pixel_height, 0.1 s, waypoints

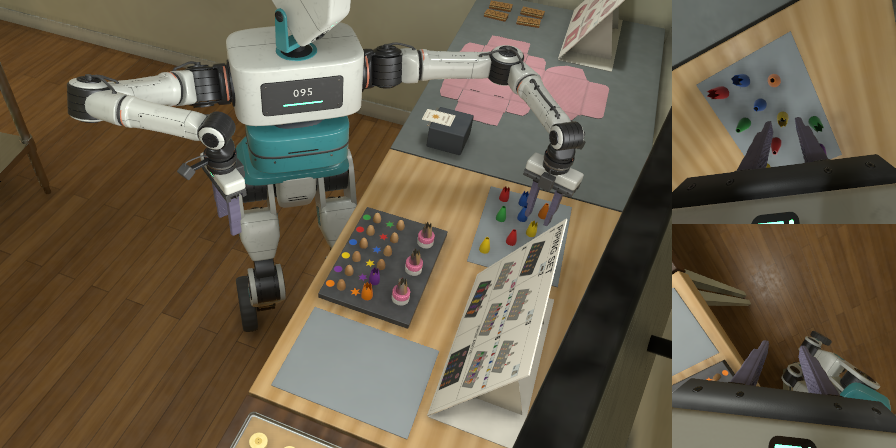R -228 1048 1041, 0 100 0, -53 0 85, 57. L 550 1149 1174, 0 100 0, 78 0 -63, 42. Base. Camera 1223, 1 71 70, 100 -2 0

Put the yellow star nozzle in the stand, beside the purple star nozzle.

R228219176500499499500 L537215070500500499500 B500500500
